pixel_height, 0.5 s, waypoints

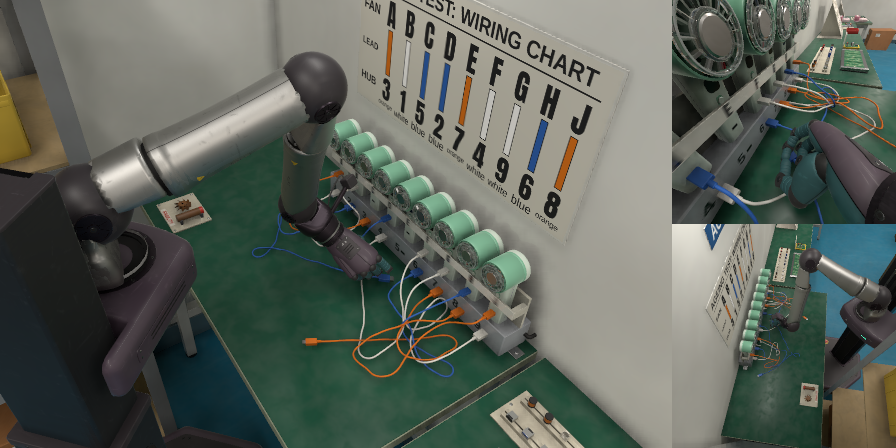R 104 878 878, 44 80 40, 60 7 -80, 0, tips 17 41 103, 21 52 104, 7 45 63, -10 43 55, -22 42 51. Base. Camera 901, 1 66 75, 100 -1 0

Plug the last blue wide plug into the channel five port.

R379264021500500500500t501500504i499501504m499499511r500497511l501497509
